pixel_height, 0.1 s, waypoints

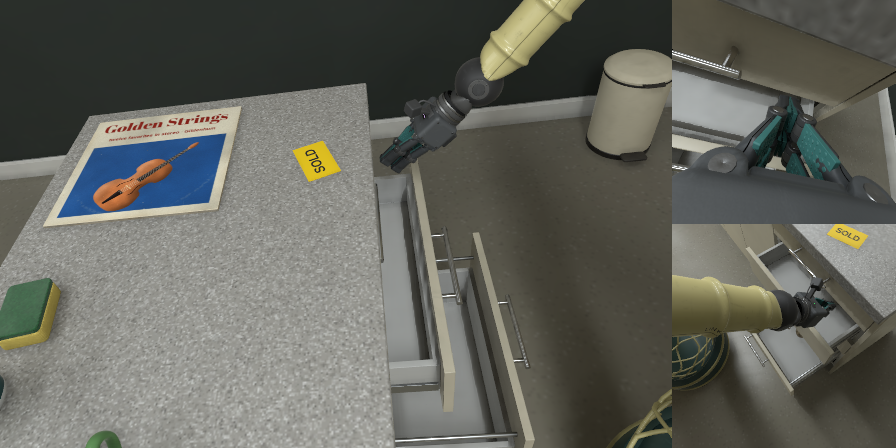R 29 681 847, -71 70 1, 0 -1 100, 0. Camera 1295, -10 71 70, 99 13 0

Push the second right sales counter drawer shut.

R427160604500500500500
